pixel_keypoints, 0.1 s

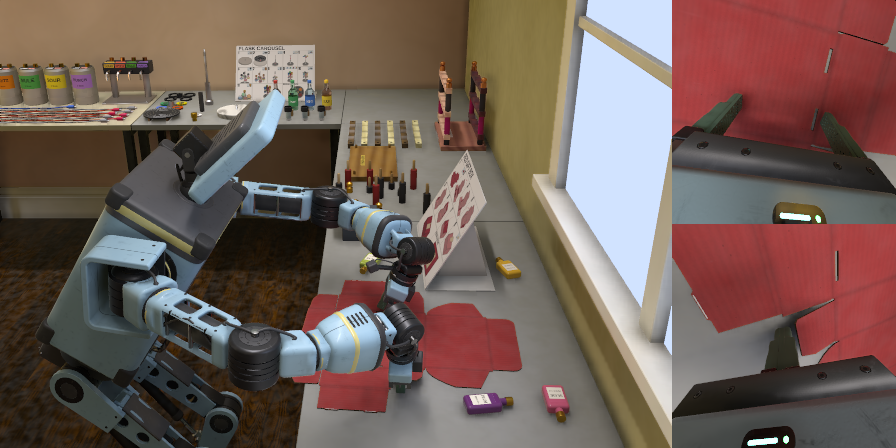R 142 357 1596, 5 73 68, 11 -68 73, 0. L 114 236 1858, -38 82 43, 12 -42 90, 110. Base. Camera 1010, -2 -91 -42

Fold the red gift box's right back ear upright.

R565674505564726508564715507 L562588504544623504541664504 B500500500
